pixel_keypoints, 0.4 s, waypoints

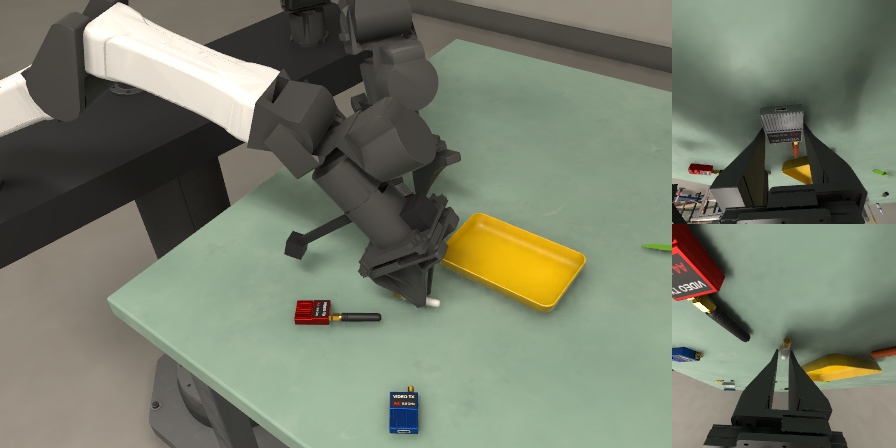R 95 80 732, 66 69 31, 39 -66 64, 15. L 88 -31 862, 25 91 34, 90 -34 26, 51. Camera 566, -9 -75 -66

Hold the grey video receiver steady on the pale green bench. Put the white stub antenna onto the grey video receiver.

R514498501579614507585595494 L544337501582454497546475502
